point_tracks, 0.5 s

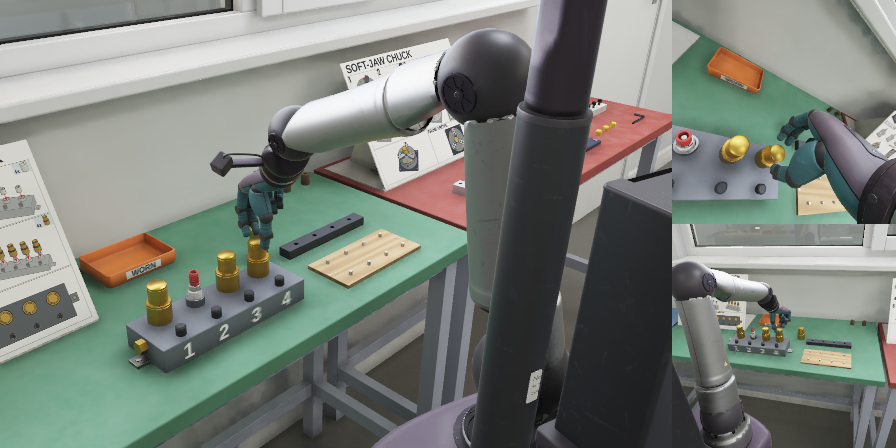R -128 17 1153, -2 90 44, -48 -40 78, 36, tips 14 21 124, 24 72 125, 7 72 125, -10 41 62, -22 40 57. Base. Camera 644, 2 -90 -44
0: (254.4, 165.1, 1.100)
1: (263.5, 240.8, 1.131)
2: (249.9, 226.7, 1.175)
3: (0.014, 0.021, 0.124)
4: (0.024, 0.072, 0.125)
5: (0.007, 0.072, 0.125)
6: (-0.010, 0.041, 0.062)
7: (-0.022, 0.040, 0.057)
base: (0.000, 0.000, 0.000)

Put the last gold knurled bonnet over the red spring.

0: (253.9, 154.3, 1.107)
1: (264.4, 230.1, 1.136)
2: (248.4, 216.0, 1.182)
3: (0.015, 0.019, 0.124)
4: (0.024, 0.074, 0.125)
5: (0.007, 0.074, 0.125)
6: (-0.010, 0.040, 0.065)
7: (-0.022, 0.039, 0.059)
